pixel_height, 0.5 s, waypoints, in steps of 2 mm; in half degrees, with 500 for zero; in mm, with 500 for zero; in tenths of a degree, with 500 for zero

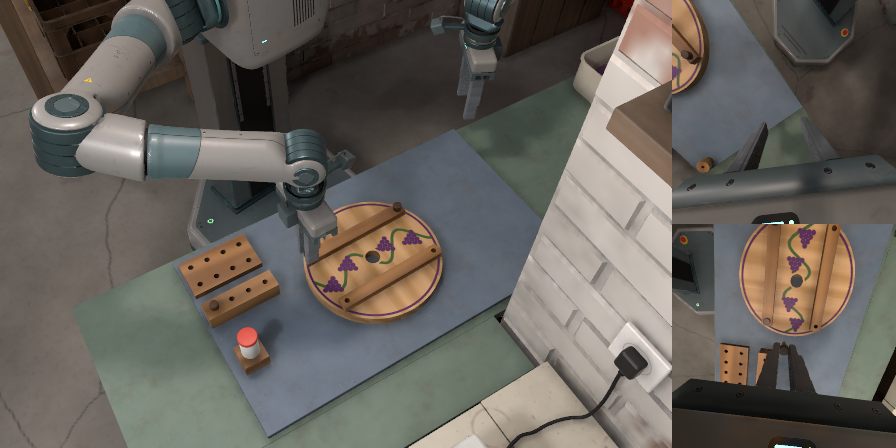R -57 1033 675, -1 100 0, 51 1 -86, 16. L 274 1032 1056, 0 100 0, -7 0 100, 61. Base. Camera 1966, 0 81 58, 100 1 0

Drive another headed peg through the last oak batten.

R418226464500500499492 L466101467500500500500 B500500500
